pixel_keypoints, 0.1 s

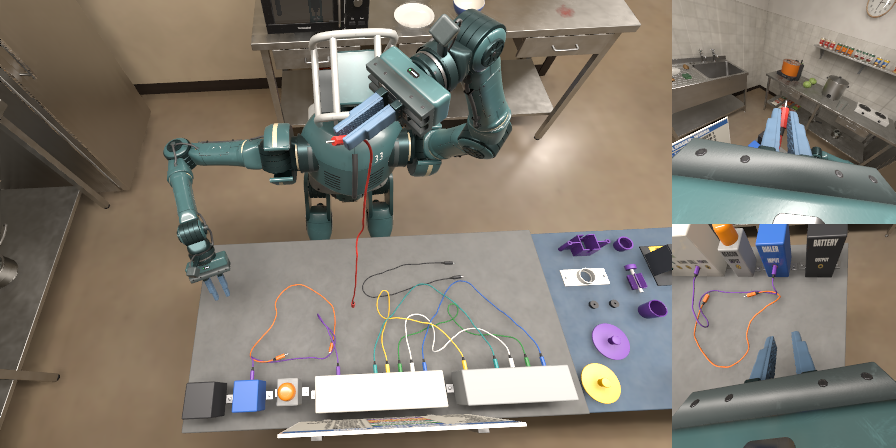R -339 206 1011, 24 88 41, -94 32 -13, 22. L 16 -116 443, -80 60 -4, -57 -73 37, 11. Base. Camera 1159, -2 -45 -89

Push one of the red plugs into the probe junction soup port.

R369552500 L584286501507359495516374504
